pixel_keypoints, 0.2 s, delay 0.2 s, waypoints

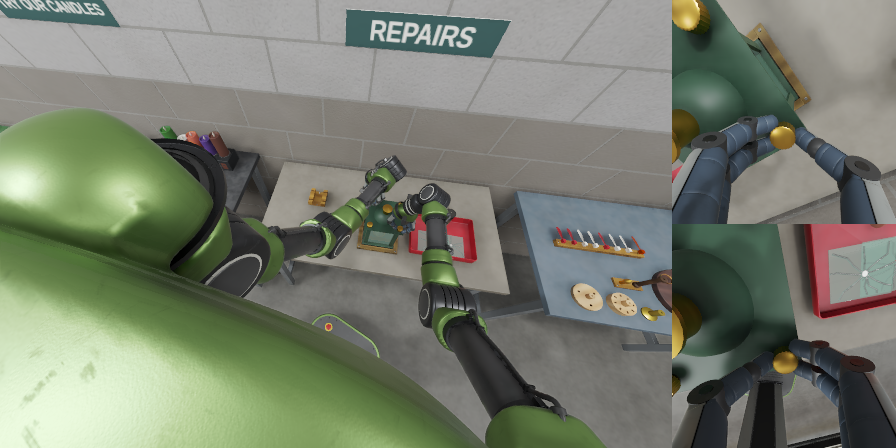R 263 16 921, 8 51 86, 95 21 -21, 14, tips 0 -17 145, 12 14 145, -12 15 145. L 161 -109 990, 5 54 84, -63 -63 45, 14, tips 0 17 145, 12 -14 145, -12 -14 146. Base. Camera 1018, 0 -48 -88

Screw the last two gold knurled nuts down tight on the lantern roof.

R570478503562501502564508498t500514495i500493497m500488495 L540433500536458499535464503t500487496i500510496m500511496 B500500500
